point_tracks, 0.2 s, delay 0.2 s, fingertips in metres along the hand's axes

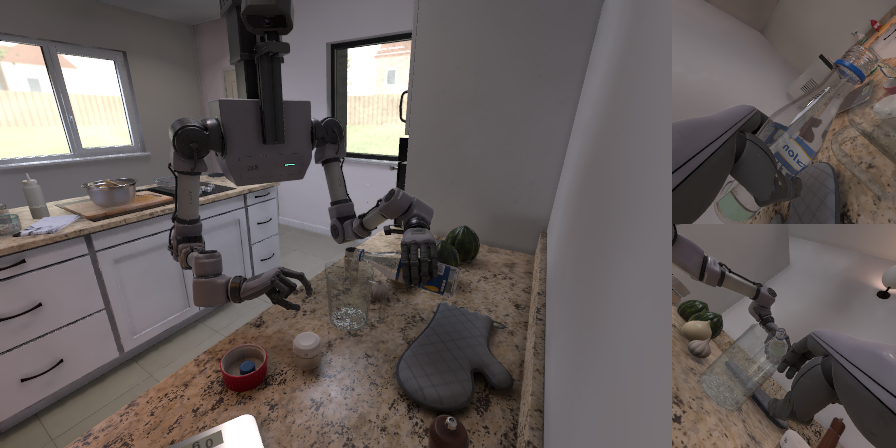R -84 180 744, 83 55 5, 55 -82 -17, 37, tips 15 20 124, 23 73 125, 5 73 126, -11 41 66, -27 37 59. L 172 130 695, -4 96 -28, 28 28 92, 39, tips 16 -16 123, 23 -70 124, 5 -71 125, -14 -78 122, -36 -83 109. Base. Camera 1467, 0 -94 -33
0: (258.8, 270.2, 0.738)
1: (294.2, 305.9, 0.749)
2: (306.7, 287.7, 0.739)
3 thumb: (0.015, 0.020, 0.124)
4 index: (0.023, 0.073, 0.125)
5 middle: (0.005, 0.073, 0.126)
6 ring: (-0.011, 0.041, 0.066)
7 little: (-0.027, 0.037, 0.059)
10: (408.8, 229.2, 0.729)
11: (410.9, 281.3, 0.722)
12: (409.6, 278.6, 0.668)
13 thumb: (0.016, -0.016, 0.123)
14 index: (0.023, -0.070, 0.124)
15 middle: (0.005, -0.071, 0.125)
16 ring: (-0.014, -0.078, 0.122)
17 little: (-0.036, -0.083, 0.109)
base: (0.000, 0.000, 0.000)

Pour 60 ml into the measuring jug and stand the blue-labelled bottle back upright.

0: (259.0, 270.2, 0.737)
1: (294.3, 306.0, 0.749)
2: (306.9, 287.6, 0.738)
6 ring: (-0.012, 0.041, 0.066)
10: (413.3, 232.7, 0.727)
11: (407.5, 283.9, 0.721)
12: (408.2, 282.6, 0.680)
13 thumb: (0.017, -0.048, 0.115)
14 index: (0.022, -0.053, 0.120)
15 middle: (0.005, -0.061, 0.122)
16 ring: (-0.014, -0.073, 0.121)
17 little: (-0.035, -0.080, 0.109)
